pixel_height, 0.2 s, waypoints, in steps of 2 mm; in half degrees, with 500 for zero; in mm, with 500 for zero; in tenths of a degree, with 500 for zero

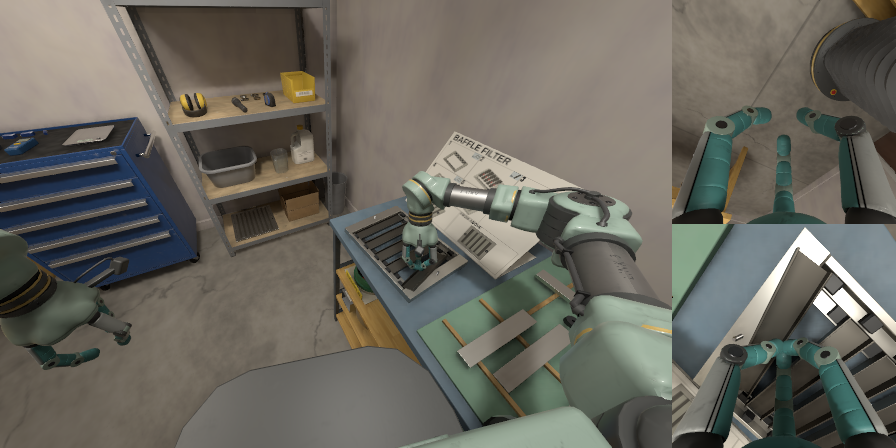R 245 547 402, 13 95 -27, -66 29 69, 0, tips 0 -9 145, 5 3 145, -5 3 145. L -411 427 152, 0 100 0, 100 0 1, 34, tips 0 25 147, 22 -12 146, -21 -13 147. Base. Camera 1431, 0 68 73, 100 0 0

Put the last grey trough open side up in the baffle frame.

R419261450506504503539t500527481i467481466m533481466 L106338502500500500499t500500500i500500501m500500500
